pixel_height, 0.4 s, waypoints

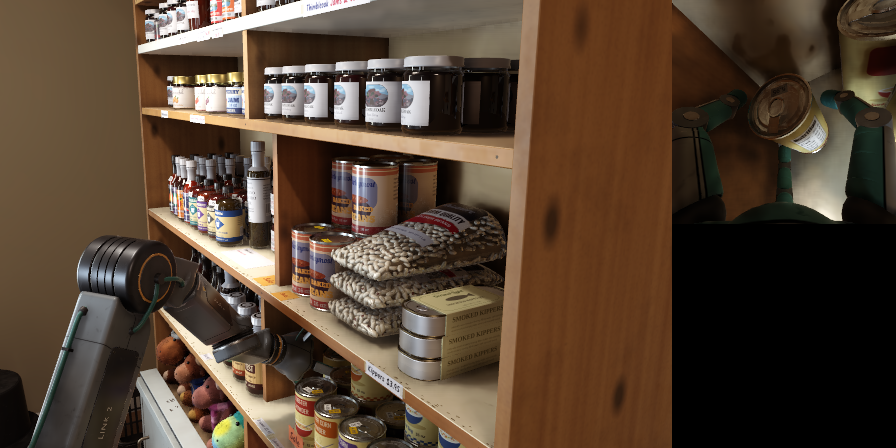R 0 552 1154, 73 45 51, -4 78 -62, 92, tips 0 -54 147, 46 27 147, -46 28 146. Camera 622, 0 21 98, 100 0 0

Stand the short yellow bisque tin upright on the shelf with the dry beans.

R335369059499501499501t500500500i499500500m499499500
